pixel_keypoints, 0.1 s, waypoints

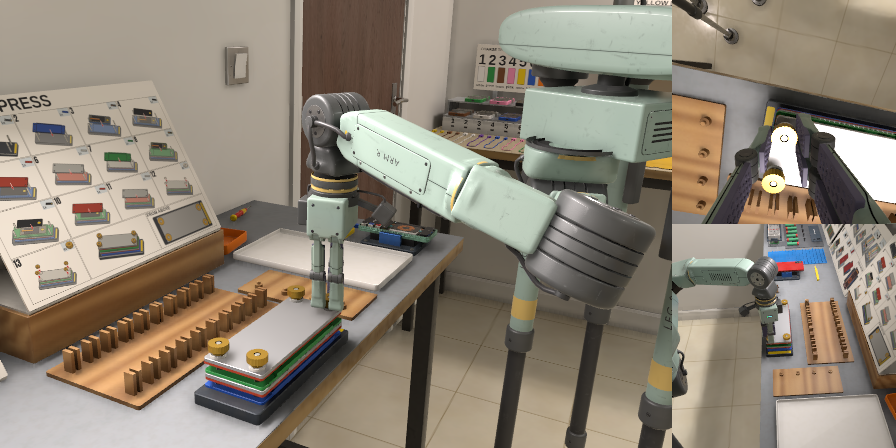R -7 96 910, -3 95 31, -26 29 -92, 24. Base. Camera 1306, 3 -95 -31

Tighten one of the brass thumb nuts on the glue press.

R496479500504588504484610496 B500500500
